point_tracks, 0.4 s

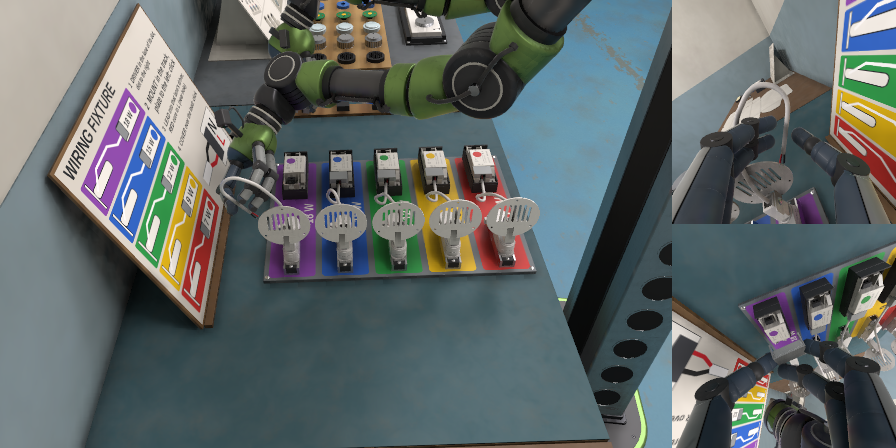R -76 -228 1154, 8 99 9, 96 -5 -27, 11, tips 0 -15 143, 12 27 147, -12 0 139. L -144 -34 916, -7 82 -57, -79 30 53, 16, tips 0 17 146, 12 -16 147, -12 -17 147. Base. Camera 764, -3 -73 -69
0: (290.1, 39.9, 1.143)
1: (287.9, 104.7, 1.159)
2: (303.2, 103.0, 1.150)
3: (0.000, -0.015, 0.143)
4: (0.012, 0.027, 0.147)
5: (-0.012, 0.000, 0.139)
10: (251.8, 142.3, 0.984)
11: (231.6, 204.7, 0.925)
12: (248.4, 196.9, 0.906)
13: (0.000, 0.017, 0.146)
14: (0.012, -0.016, 0.147)
15: (-0.012, -0.017, 0.147)
base: (0.000, 0.000, 0.000)

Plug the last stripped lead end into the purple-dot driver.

0: (290.0, 39.9, 1.143)
1: (290.6, 104.4, 1.157)
2: (300.4, 103.3, 1.152)
3: (0.000, 0.005, 0.134)
4: (0.012, -0.011, 0.131)
5: (-0.012, 0.000, 0.140)
10: (251.7, 142.7, 0.985)
11: (235.2, 203.3, 0.921)
12: (244.5, 199.0, 0.911)
13: (0.000, 0.007, 0.146)
14: (0.012, -0.007, 0.147)
15: (-0.012, -0.007, 0.147)
